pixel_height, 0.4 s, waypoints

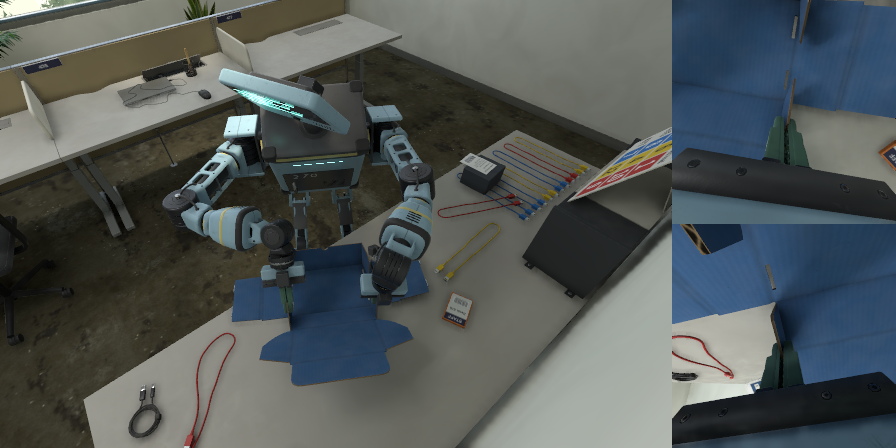R -160 836 446, 8 80 -60, 99 0 13, 2. L 80 832 464, -10 98 16, 99 9 5, 3. Base. Camera 912, -3 74 67, 100 4 0

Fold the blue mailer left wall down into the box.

R287307074499499501498 L375299080500500500497 B500500500
